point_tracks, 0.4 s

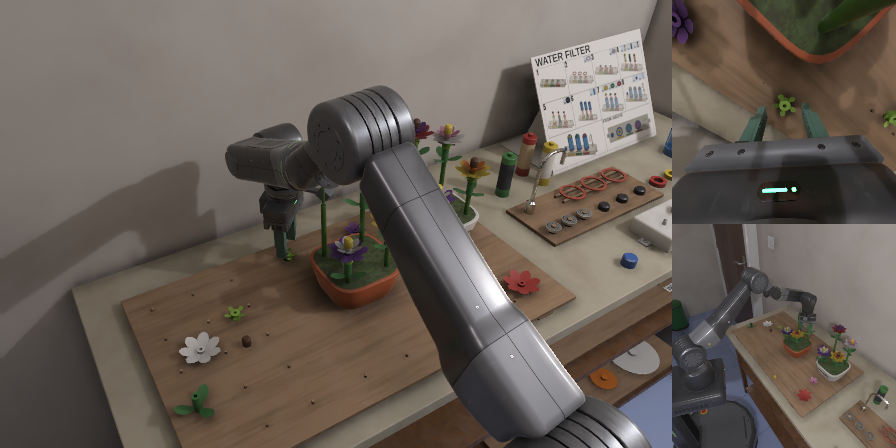R -101 39 1168, 0 79 61, -24 59 -77, 50. Base. Camera 794, 0 -80 -60
0: (282.2, 193.6, 1.095)
1: (290.7, 231.9, 1.195)
2: (280.1, 252.9, 1.141)
base: (0.000, 0.000, 0.000)

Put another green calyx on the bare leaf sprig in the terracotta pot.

0: (282.6, 196.1, 1.099)
1: (291.2, 234.1, 1.199)
2: (280.4, 255.1, 1.145)
